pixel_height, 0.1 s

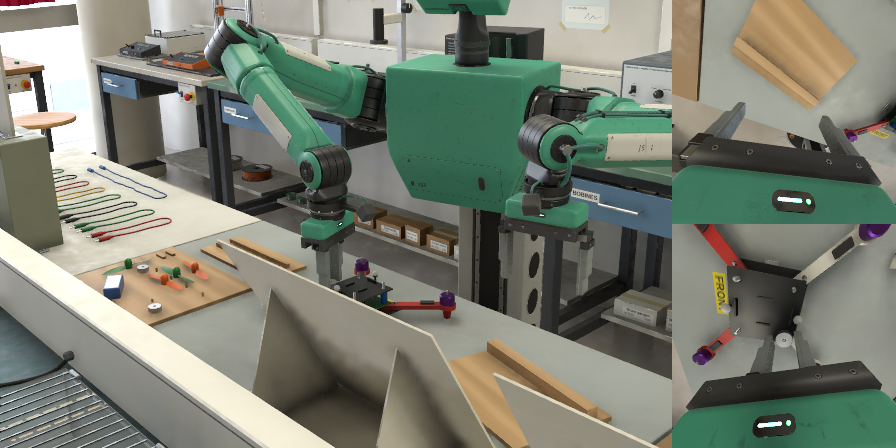R -33 601 1413, 0 100 0, -51 0 -86, 30. L 294 509 1171, 0 100 0, -79 0 61, 110. Base. Camera 680, -1 33 94, 100 4 0

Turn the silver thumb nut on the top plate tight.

R329273086500448500500 L542276171500500500500 B500500500
